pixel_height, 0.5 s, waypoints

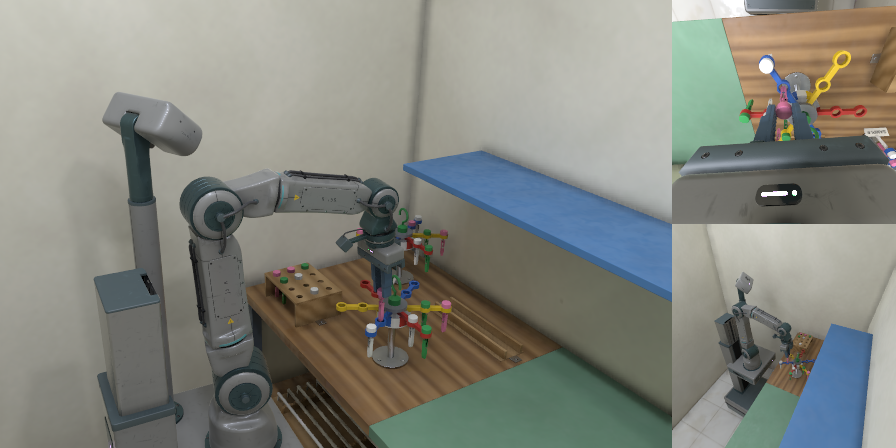R 124 703 1248, 11 99 6, -54 1 84, 21. Base. Camera 934, 1 40 92, 100 -3 0

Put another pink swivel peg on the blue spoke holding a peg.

R381310173500500502479 B500500500
